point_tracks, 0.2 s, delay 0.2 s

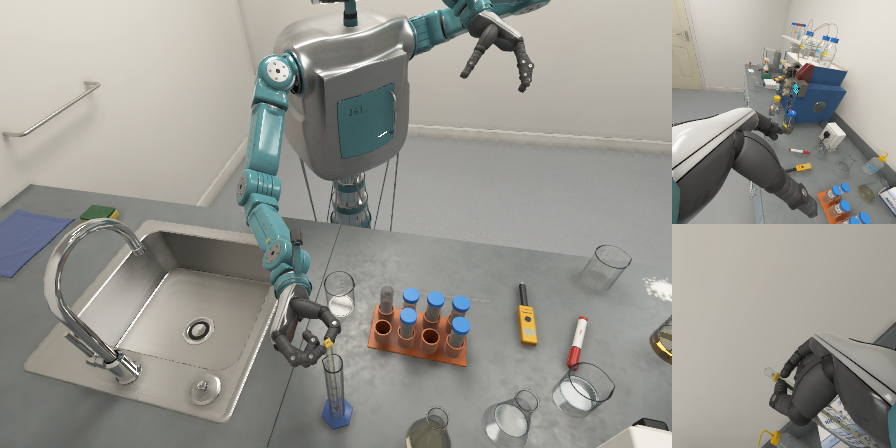R -7 179 523, 78 31 -55, -61 59 -53, 1, tips 18 34 106, 19 56 108, 6 44 67. L 320 -295 744, -23 97 -7, -97 -22 11, 96, tips 15 12 123, 21 -106 124, 4 -106 125. Camera 799, -7 -70 -71
0: (271.9, 312.2, 0.589)
1: (334.3, 344.0, 0.529)
2: (325.3, 355.2, 0.518)
3: (0.018, 0.034, 0.106)
4: (0.019, 0.056, 0.108)
5: (0.006, 0.044, 0.067)
10: (505.7, 21.2, 0.752)
11: (464.9, 71.7, 0.750)
12: (523.4, 81.9, 0.737)
13: (0.015, 0.012, 0.123)
14: (0.021, -0.106, 0.124)
15: (0.004, -0.106, 0.125)

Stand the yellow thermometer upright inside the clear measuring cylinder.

0: (274.2, 318.0, 0.605)
1: (334.2, 350.1, 0.544)
2: (325.7, 360.7, 0.533)
3: (0.018, 0.036, 0.105)
4: (0.019, 0.053, 0.107)
5: (0.006, 0.044, 0.068)
10: (505.7, 21.1, 0.752)
11: (464.9, 71.6, 0.750)
12: (523.4, 81.8, 0.737)
